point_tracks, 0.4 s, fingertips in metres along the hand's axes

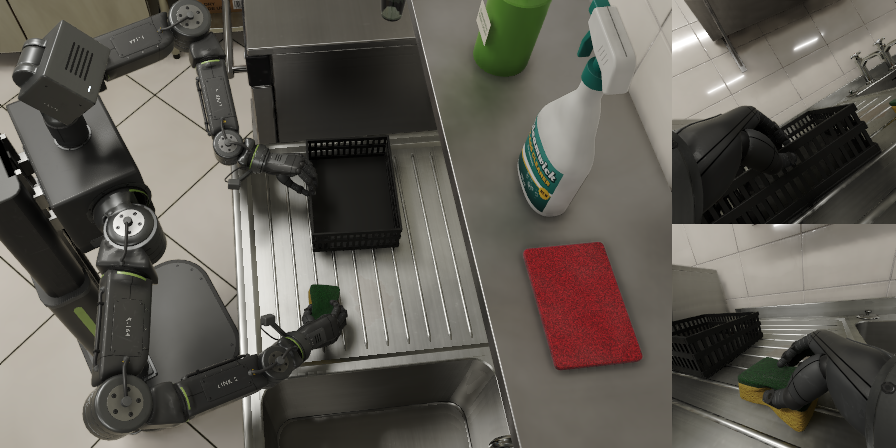R -25 175 1414, 3 -38 92, 98 -18 -11, 36, tips 15 12 105, 17 58 105, 3 63 106, -11 61 103, -23 58 92. L -60 -74 1502, 59 63 51, -78 27 57, 3, tips 13 -31 104, 17 -48 105, 3 -44 105, -11 -42 102, -23 -45 91. Camera 1348, 2 -49 -87
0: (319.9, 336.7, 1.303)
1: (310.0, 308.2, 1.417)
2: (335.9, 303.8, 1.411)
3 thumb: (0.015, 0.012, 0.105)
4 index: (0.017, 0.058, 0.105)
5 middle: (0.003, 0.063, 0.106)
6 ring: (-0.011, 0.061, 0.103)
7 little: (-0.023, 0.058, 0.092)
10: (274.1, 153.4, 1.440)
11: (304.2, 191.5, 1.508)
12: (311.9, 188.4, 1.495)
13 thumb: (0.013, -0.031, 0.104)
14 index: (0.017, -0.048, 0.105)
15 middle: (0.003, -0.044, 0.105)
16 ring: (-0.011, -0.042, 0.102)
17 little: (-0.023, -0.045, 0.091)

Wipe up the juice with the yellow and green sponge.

0: (320.0, 336.8, 1.304)
1: (301.9, 309.6, 1.419)
2: (344.2, 302.5, 1.410)
3 thumb: (0.013, -0.005, 0.105)
4 index: (0.017, 0.082, 0.106)
5 middle: (0.003, 0.082, 0.106)
6 ring: (-0.010, 0.082, 0.103)
7 little: (-0.024, 0.081, 0.089)
10: (273.9, 153.4, 1.440)
11: (303.7, 191.6, 1.509)
12: (312.3, 188.1, 1.494)
13 thumb: (0.013, -0.030, 0.104)
14 index: (0.017, -0.049, 0.105)
15 middle: (0.003, -0.045, 0.105)
16 ring: (-0.011, -0.043, 0.102)
17 little: (-0.023, -0.046, 0.091)
